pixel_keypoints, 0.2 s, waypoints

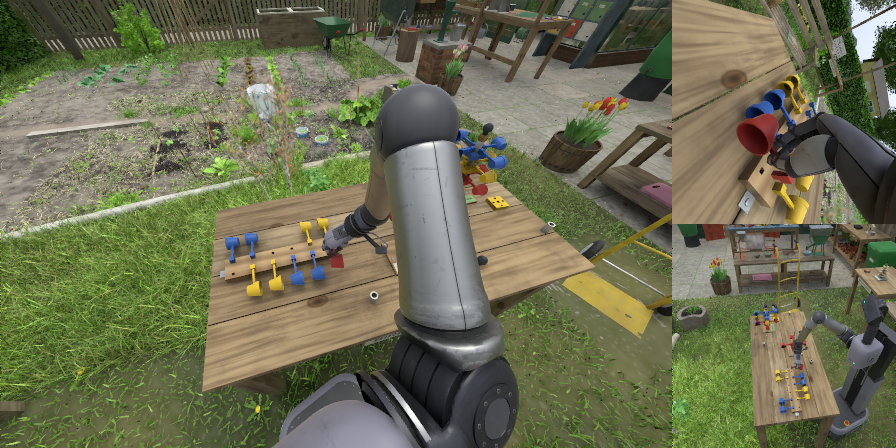R -5 80 675, -7 46 89, -96 21 -18, 1, tips 13 32 104, 19 46 105, 5 45 106, -8 34 48. Base. Head -33 50. Camera 646, 0 -64 -77

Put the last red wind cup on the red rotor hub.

R500514500500538499495539501t500514494i499493498m500492497r500501499 B500500500 E501500
